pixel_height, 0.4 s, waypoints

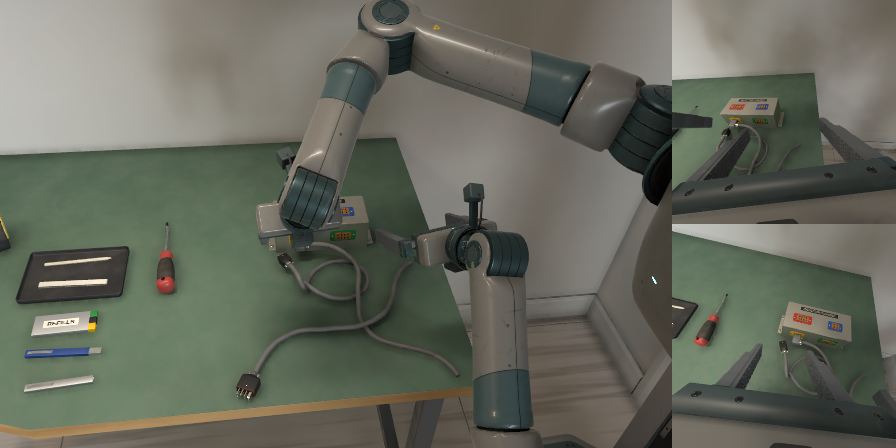R -56 745 799, -15 80 58, 97 1 24, 80. L 172 732 810, -29 53 80, 94 0 34, 128. Camera 886, 2 67 74, 100 -4 0

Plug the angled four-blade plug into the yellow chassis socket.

R285231158506496502500 L416226157500500500500
